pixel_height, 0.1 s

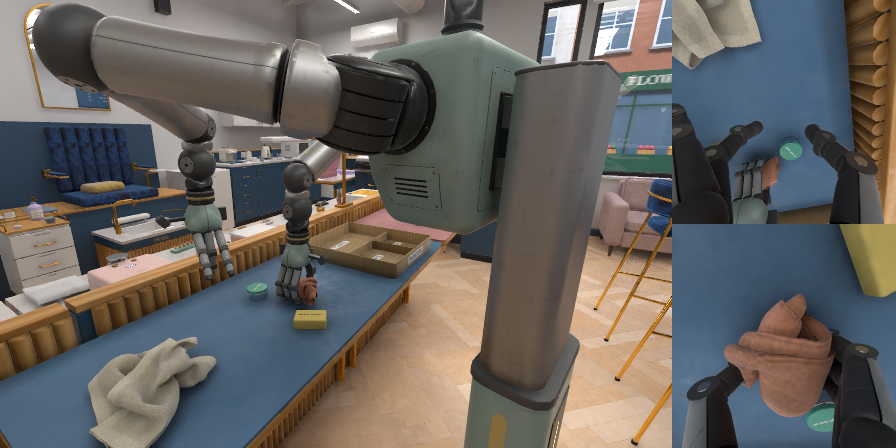R -102 418 810, -1 100 0, -52 0 -86, 51, tips 0 -38 145, 23 30 147, 0 30 147, -23 30 147. L -308 295 721, -2 100 -1, -59 0 81, 49, tips 0 34 145, 23 -103 129, 0 -32 147, -23 -101 131. Base. Camera 437, 0 27 96, 100 0 0

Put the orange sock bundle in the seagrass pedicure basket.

R298291019500500500476t500515497i500489498m500490498r500490498 L206262142500500500501t500500500i500501500m500499500r500498498 B500500500
